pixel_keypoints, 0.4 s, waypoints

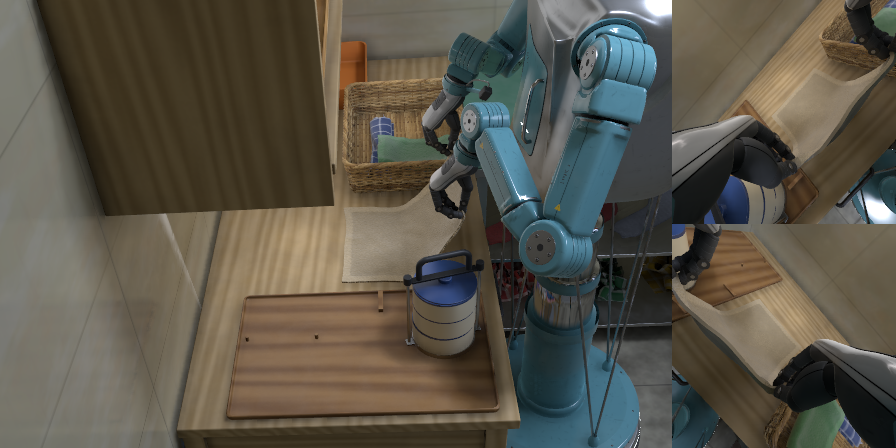R 253 -169 1821, 38 70 61, -92 34 18, 0, tips 15 47 122, 21 57 125, 3 55 123. L 249 -29 1650, 38 74 55, 92 -22 -33, 0, tips 18 -44 123, 22 -57 126, 4 -52 123. Base. Camera 1221, -7 -77 -63

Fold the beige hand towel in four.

R593322502615383501606388501t505528484i499475488m502491496 L602408502625476502615480502t502470483i496526487m501507496 B500500500
